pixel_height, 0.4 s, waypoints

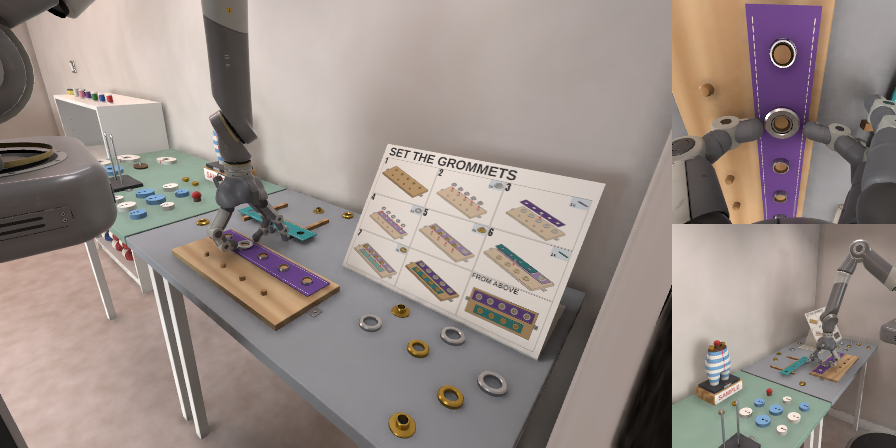R -214 405 774, 0 100 1, 70 0 71, 44, tips 0 -35 158, 30 100 174, 0 32 160, -30 99 174. Camera 435, 1 41 91, 100 -1 0

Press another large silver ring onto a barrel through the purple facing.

R253239050500489500505t500497500i500522485m500503500r500525484
